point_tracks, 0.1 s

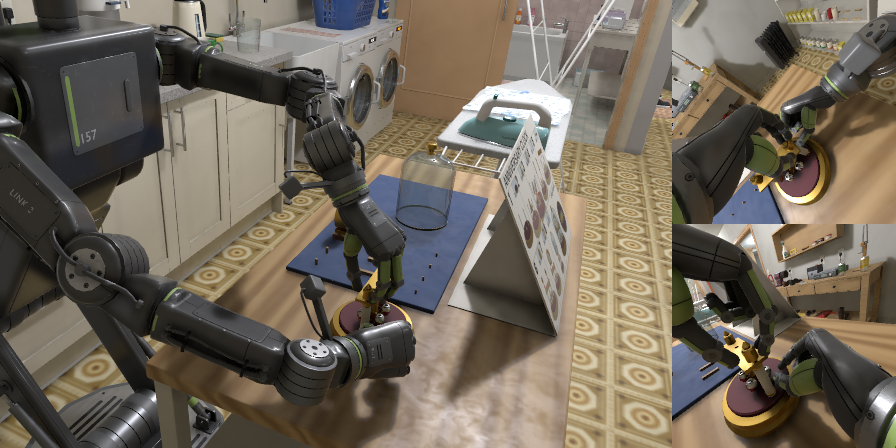R 79 169 863, 7 9 99, 99 -14 -6, 0, tips 17 37 124, 16 57 126, 6 44 75, -10 40 66, -21 39 59. L 48 99 838, -6 88 48, -77 -35 54, 20, tips 15 -29 124, 24 -64 125, 7 -64 125, -10 -40 65, -22 -39 58. Base. Camera 596, 6 -88 -47
0: (386.3, 339.9, 0.744)
1: (378.6, 331.0, 0.864)
2: (391.2, 329.4, 0.862)
3: (0.017, 0.037, 0.124)
4: (0.016, 0.057, 0.126)
5: (0.006, 0.044, 0.075)
6: (-0.010, 0.040, 0.066)
7: (-0.021, 0.039, 0.059)
10: (374.0, 218.9, 0.780)
11: (356.3, 282.5, 0.848)
12: (377.2, 293.4, 0.827)
13: (0.015, -0.029, 0.124)
14: (0.024, -0.064, 0.125)
15: (0.007, -0.064, 0.125)
16: (-0.010, -0.040, 0.065)
17: (-0.022, -0.039, 0.058)
base: (0.000, 0.000, 0.000)

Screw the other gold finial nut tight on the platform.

0: (383.7, 346.1, 0.750)
1: (372.1, 338.1, 0.870)
2: (392.3, 335.6, 0.868)
3: (0.000, 0.023, 0.124)
6: (-0.010, 0.041, 0.066)
10: (374.6, 220.1, 0.779)
11: (354.0, 286.5, 0.840)
12: (379.8, 291.6, 0.833)
14: (0.024, -0.065, 0.124)
15: (0.007, -0.065, 0.125)
16: (-0.010, -0.040, 0.066)
17: (-0.021, -0.039, 0.059)
